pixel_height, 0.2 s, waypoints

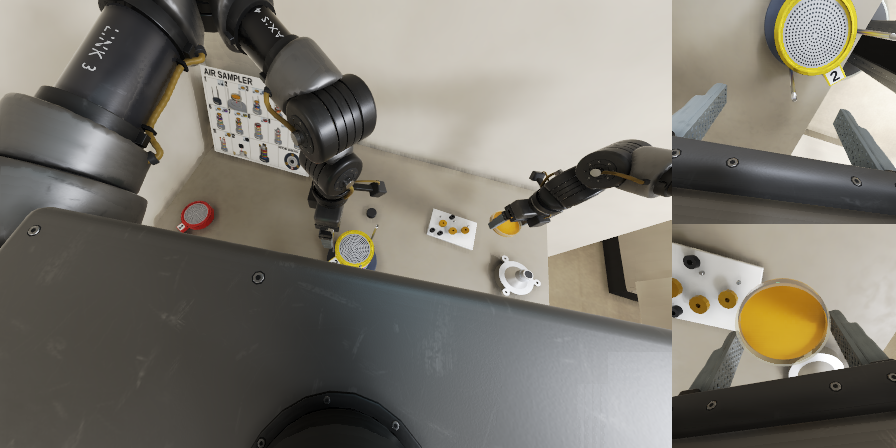R 532 636 277, 1 100 1, 100 -1 10, 87. L -7 481 217, 0 100 0, -19 0 -98, 110. Base. Camera 750, 0 92 40, 100 0 0

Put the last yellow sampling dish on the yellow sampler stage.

R495222137499500501495 L311210257500473500500 B500500500
